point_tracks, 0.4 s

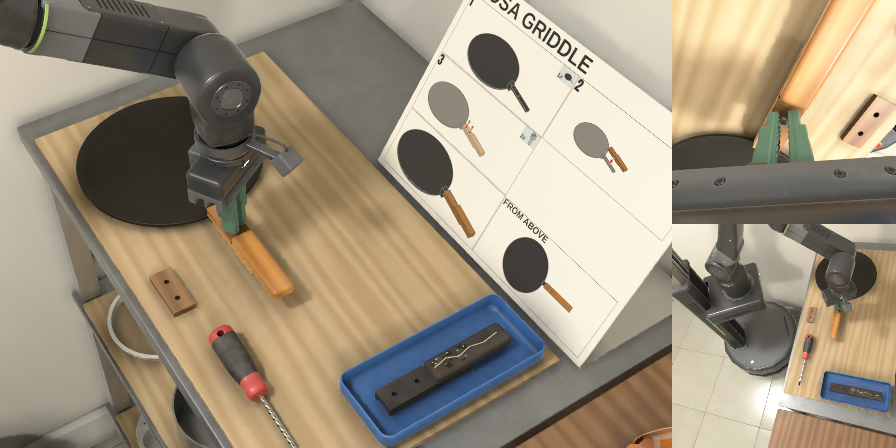R -128 -6 1281, 0 68 74, -43 66 -61, 8. Camera 996, 0 -68 -73
0: (225.4, 148.5, 1.193)
1: (238.3, 211.1, 1.290)
2: (227.3, 225.7, 1.273)

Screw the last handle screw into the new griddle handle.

0: (225.3, 147.8, 1.191)
1: (241.6, 206.8, 1.292)
2: (223.4, 228.8, 1.267)
